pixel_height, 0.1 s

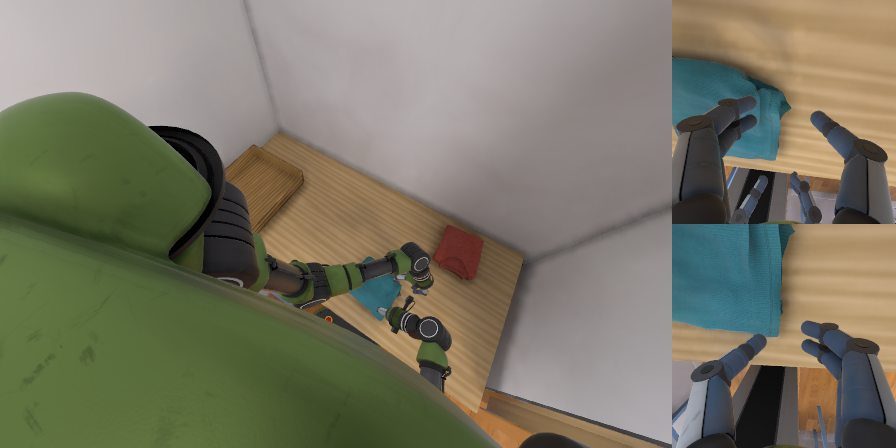R 202 915 75, -3 99 12, 87 9 -48, 38, tips 0 -28 145, 12 27 146, -12 27 147. L 280 914 192, -10 99 0, 81 8 -57, 59, tips 0 39 145, 12 -38 146, -12 -38 147. Base. Camera 991, 0 89 45, 100 0 0

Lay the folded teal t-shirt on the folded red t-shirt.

R385314075501500499500t500500500i500500500m500500500 L405283076502517497501t500500500i500500500m500500500 B500500500
